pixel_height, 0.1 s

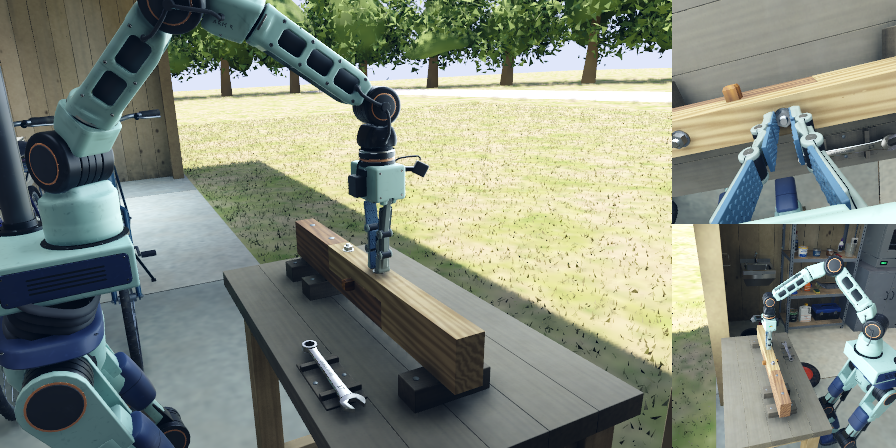R 65 337 882, 0 100 1, 43 1 -90, 16. Base. Camera 492, -1 29 96, 100 4 0

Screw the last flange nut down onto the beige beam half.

R378258155499488500510 B500500500
